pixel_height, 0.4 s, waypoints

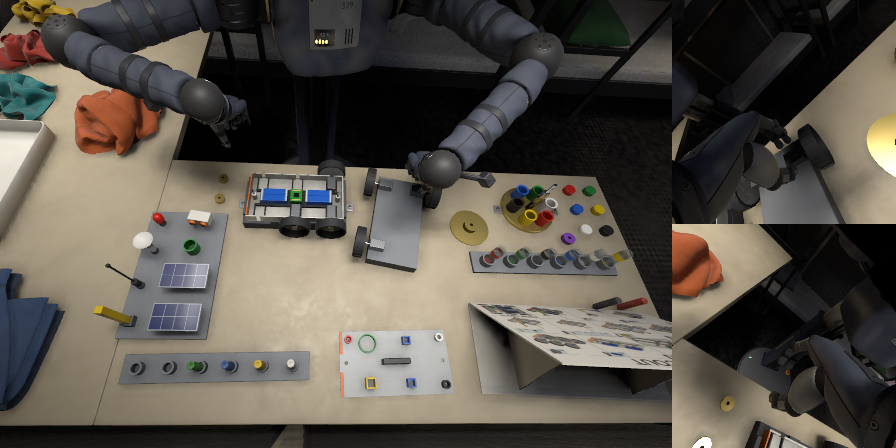R -227 611 559, 0 100 0, -1 0 100, 43, tips 15 18 124, 24 76 125, 7 76 125, -10 40 66, -21 39 59. L 263 668 468, 0 100 0, -19 0 -98, 33, tips 14 -23 124, 23 -71 126, 6 -70 125, -10 -41 66, -22 -39 59. Base. Camera 744, 6 89 46, 100 -6 0

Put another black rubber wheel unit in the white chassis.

R228133134500500500501t500500500m500499500l500500500 L418188056500500500486t501492501i500508500m500508500r500500499l500500499 B500500500
